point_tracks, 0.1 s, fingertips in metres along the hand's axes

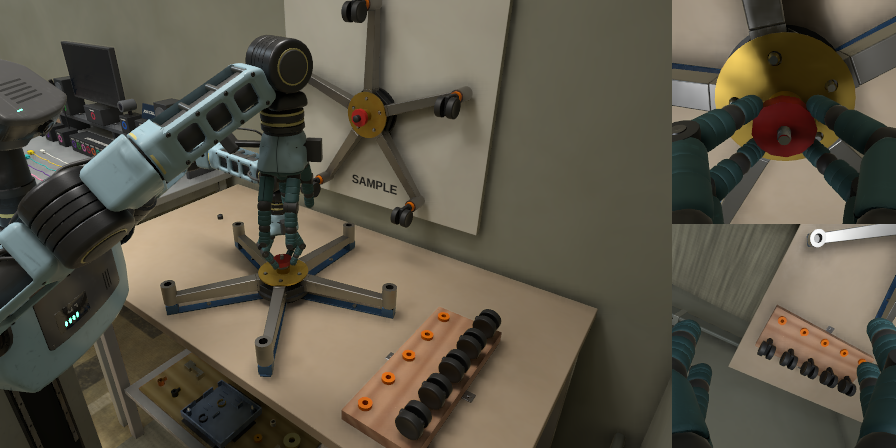R -71 -10 704, 1 89 46, 15 -46 88, 112, tips 19 -66 131, 19 66 131, -19 66 131, -19 -66 131. L -133 85 1158, 1 89 47, 92 -19 34, 29, tips 19 23 131, 19 -22 131, -19 -22 131, -19 22 131. Base. Camera 715, -1 -89 -46
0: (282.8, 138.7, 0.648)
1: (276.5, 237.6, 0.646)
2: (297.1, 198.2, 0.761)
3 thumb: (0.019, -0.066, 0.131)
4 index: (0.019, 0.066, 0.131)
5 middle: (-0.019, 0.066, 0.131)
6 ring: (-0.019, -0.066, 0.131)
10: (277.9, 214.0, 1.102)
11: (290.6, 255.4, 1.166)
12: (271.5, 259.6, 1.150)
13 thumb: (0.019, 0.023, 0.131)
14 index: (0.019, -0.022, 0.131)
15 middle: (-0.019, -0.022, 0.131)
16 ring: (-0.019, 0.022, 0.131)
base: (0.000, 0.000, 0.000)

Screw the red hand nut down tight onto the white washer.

0: (282.9, 138.9, 0.648)
1: (276.5, 237.8, 0.646)
2: (297.2, 198.3, 0.761)
10: (277.8, 214.1, 1.101)
11: (287.5, 258.2, 1.154)
12: (274.5, 256.8, 1.160)
13 thumb: (0.019, 0.015, 0.129)
14 index: (0.019, -0.011, 0.128)
15 middle: (-0.019, -0.010, 0.128)
16 ring: (-0.019, 0.009, 0.127)
